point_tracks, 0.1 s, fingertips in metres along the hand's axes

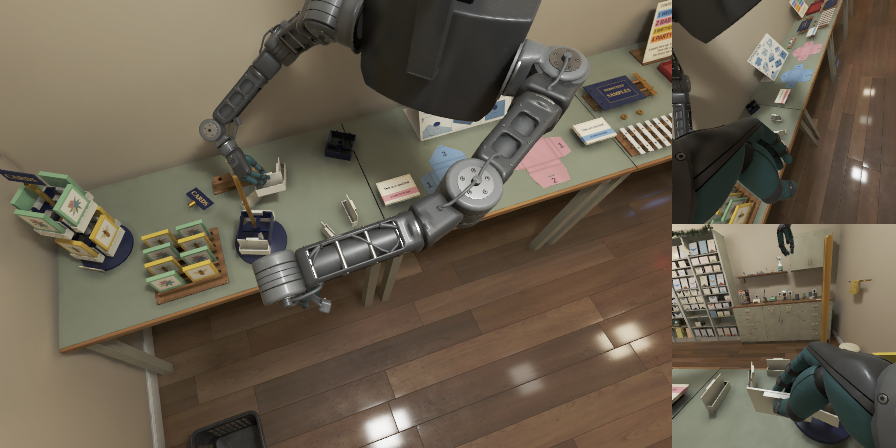R -242 -160 1358, 65 33 68, 16 82 -55, 5, tips 15 34 125, 24 53 126, 6 55 125, -10 43 56. L -56 153 846, -8 68 73, -35 66 -66, 23, tips 15 -28 125, 24 -66 126, 6 -66 125, -10 -40 66. Base. Camera 1311, -1 -47 -88
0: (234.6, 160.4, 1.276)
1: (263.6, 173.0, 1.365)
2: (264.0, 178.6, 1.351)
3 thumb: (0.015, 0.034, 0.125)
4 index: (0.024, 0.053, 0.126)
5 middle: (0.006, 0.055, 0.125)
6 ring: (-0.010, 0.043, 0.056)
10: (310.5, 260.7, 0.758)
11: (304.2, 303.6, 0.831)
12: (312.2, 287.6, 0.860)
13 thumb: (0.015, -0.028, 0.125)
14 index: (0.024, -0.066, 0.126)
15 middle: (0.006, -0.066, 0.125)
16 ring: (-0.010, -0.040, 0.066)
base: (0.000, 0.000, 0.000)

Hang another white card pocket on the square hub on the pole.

0: (217.5, 159.8, 1.255)
1: (247.7, 178.5, 1.332)
2: (246.2, 183.1, 1.321)
3 thumb: (0.017, 0.050, 0.120)
4 index: (0.022, 0.044, 0.123)
5 middle: (0.006, 0.048, 0.122)
10: (310.5, 260.7, 0.758)
11: (304.3, 303.6, 0.831)
12: (312.3, 287.7, 0.860)
